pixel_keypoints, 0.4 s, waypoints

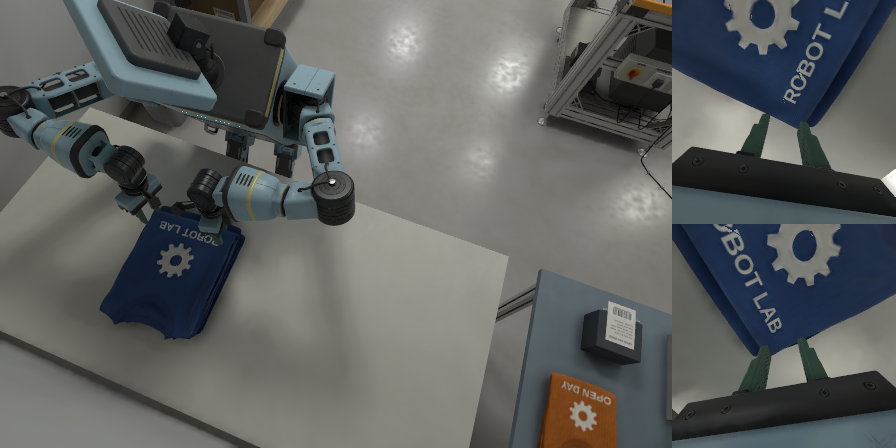R -534 -30 1135, -10 55 83, -46 72 -53, 39. L -324 27 1116, -8 54 84, 9 -83 55, 39. Base. Camera 1159, 4 -42 -91

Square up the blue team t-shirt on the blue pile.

R308434525326462523315485522 L383466525394490522385514522
